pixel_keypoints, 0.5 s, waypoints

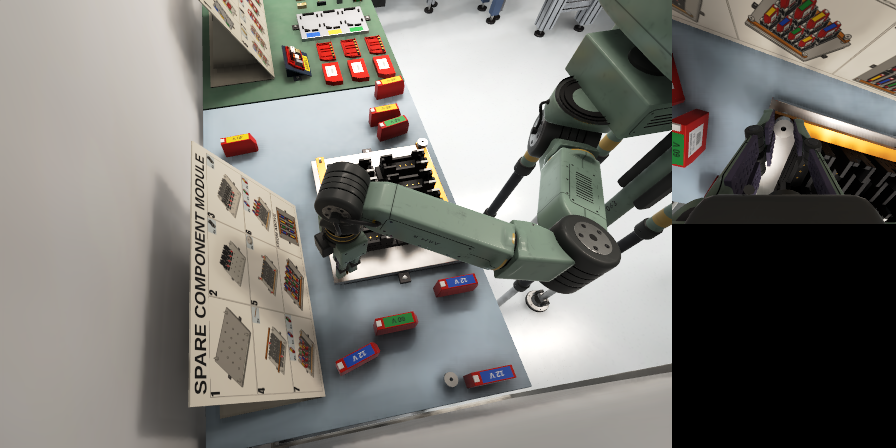R 12 76 725, 1 48 88, -48 -77 43, 23. Base. Camera 1596, -2 -49 -87

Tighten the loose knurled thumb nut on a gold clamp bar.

R505513499504575492505535506 B500500500
